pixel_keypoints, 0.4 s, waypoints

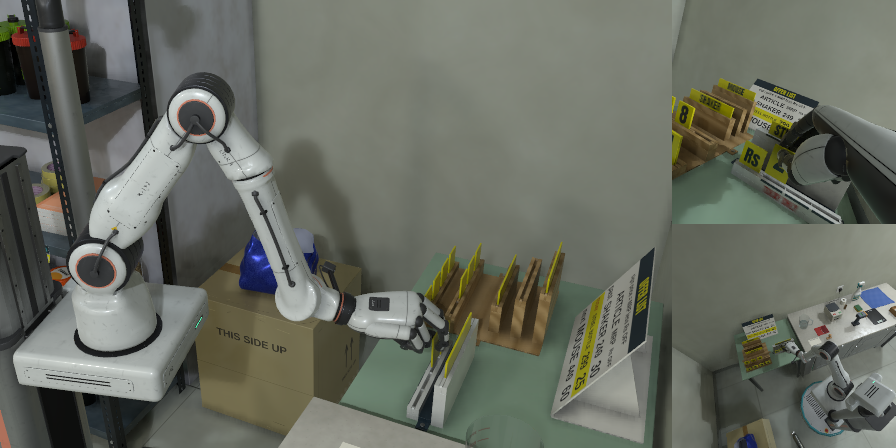R 187 241 1473, 55 63 55, 83 -35 -43, 0, tips 27 81 166, 30 100 179, 5 90 181, -14 54 83, -30 54 77. Base. Camera 1849, 1 -88 -48

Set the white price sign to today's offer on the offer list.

R560625500584675500593670500t500504498i500494499m501495498r500499500l501500500 B500500500
